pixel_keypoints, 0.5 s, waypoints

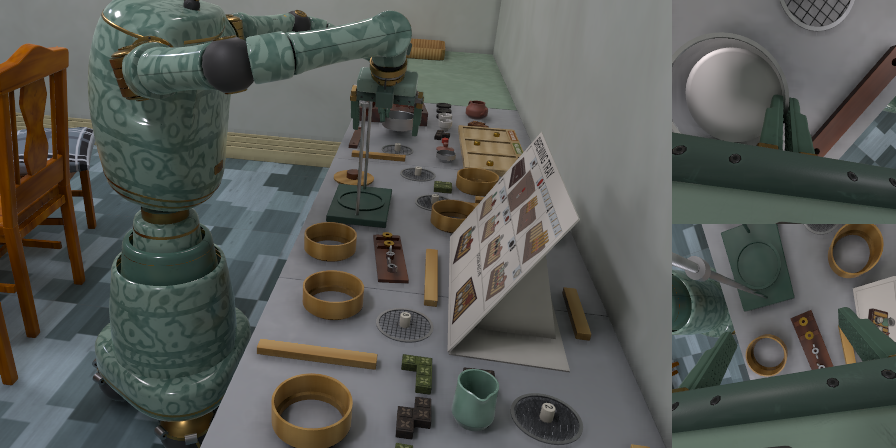R 101 -200 1234, 2 66 75, 98 13 -15, 110. L 160 -348 1999, 8 99 7, -94 10 -32, 5. Base. Camera 618, 4 -90 -44

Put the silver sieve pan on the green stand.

R551278500 L551255404551315406556316405 B500500500
